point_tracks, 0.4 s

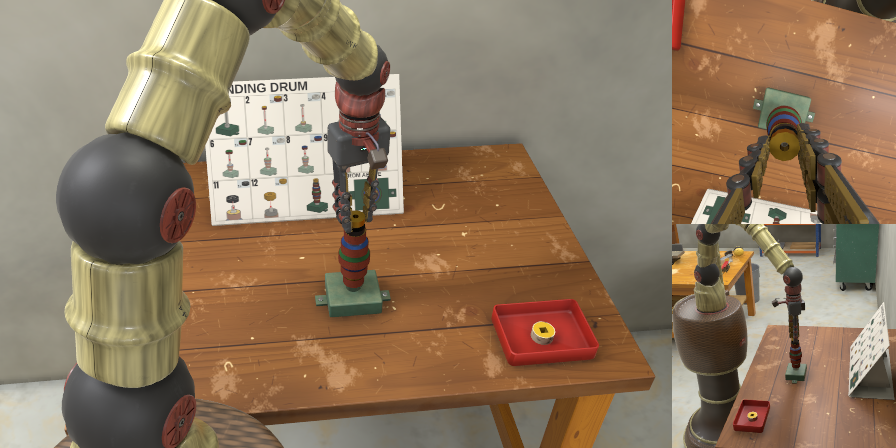R 35 -19 1227, -1 77 64, -92 24 -30, 31. Camera 1783, 1 -77 -64
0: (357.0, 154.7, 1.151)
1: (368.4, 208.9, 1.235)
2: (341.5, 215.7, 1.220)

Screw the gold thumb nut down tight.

0: (356.7, 154.8, 1.150)
1: (365.6, 215.8, 1.220)
2: (344.1, 208.7, 1.234)
